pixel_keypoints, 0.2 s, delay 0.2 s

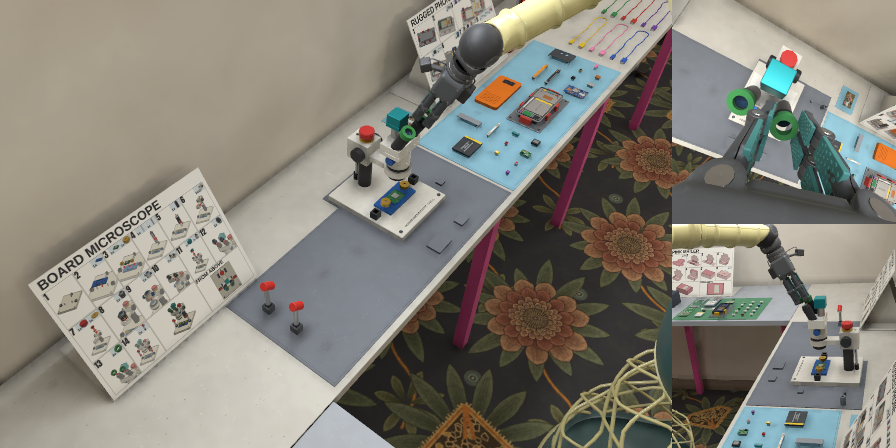R 212 -257 1474, -33 42 85, 50 -68 53, 31. Camera 1204, 0 -68 -73

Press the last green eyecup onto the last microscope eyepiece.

R616286502586341503594325500
